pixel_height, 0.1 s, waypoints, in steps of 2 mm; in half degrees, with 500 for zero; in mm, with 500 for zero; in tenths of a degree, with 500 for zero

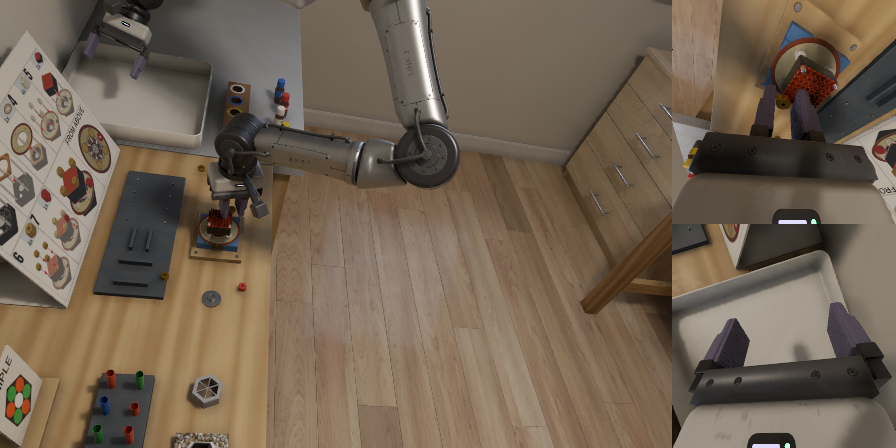R -345 729 1085, -24 68 -69, -97 -19 15, 94. L -26 776 744, 0 100 0, -94 0 -35, 21. Base. Camera 1657, 17 71 68, 97 -23 0

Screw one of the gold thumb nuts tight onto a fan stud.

R112062464 L231206440500463500500 B500500500
